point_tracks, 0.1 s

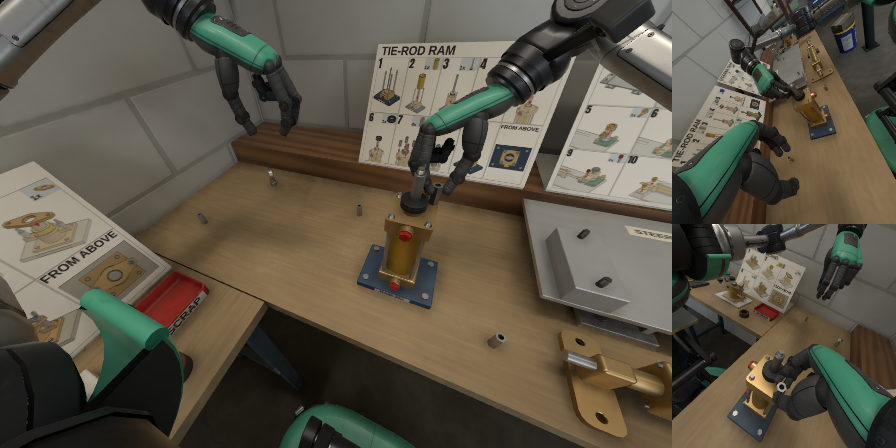R 156 -59 341, -3 90 44, -97 -14 22, 10, tips 15 34 124, 23 59 125, 6 59 125, -10 40 66, -21 39 59. L -109 -156 356, 8 70 71, -100 1 9, 40, tips 15 -20 125, 23 -74 125, 6 -75 126, -10 -41 66, -22 -39 60. Base. Head 24 36. Camera 1256, -7 -70 -71
0: (458.6, 93.7, 0.288)
1: (448.0, 185.4, 0.338)
2: (426.7, 183.4, 0.345)
3: (0.015, 0.034, 0.124)
4: (0.023, 0.059, 0.125)
5: (0.006, 0.059, 0.125)
6: (-0.010, 0.040, 0.066)
7: (-0.021, 0.039, 0.059)
10: (237.4, 24.3, 0.271)
11: (248.5, 125.8, 0.359)
12: (284.8, 123.8, 0.353)
13: (0.015, -0.020, 0.125)
14: (0.023, -0.074, 0.125)
15: (0.006, -0.075, 0.126)
16: (-0.010, -0.041, 0.066)
17: (-0.022, -0.039, 0.060)
base: (0.000, 0.000, 0.000)
head: (0.420, 0.630)

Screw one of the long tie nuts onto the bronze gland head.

0: (468.6, 94.7, 0.284)
1: (444.9, 186.6, 0.337)
2: (431.2, 183.3, 0.345)
3: (0.018, 0.058, 0.115)
4: (0.021, 0.048, 0.121)
5: (0.005, 0.048, 0.119)
6: (-0.010, 0.040, 0.064)
7: (-0.020, 0.039, 0.056)
10: (237.6, 23.7, 0.270)
11: (248.6, 125.6, 0.358)
12: (285.2, 123.6, 0.352)
13: (0.015, -0.019, 0.125)
14: (0.023, -0.074, 0.126)
17: (-0.022, -0.039, 0.059)
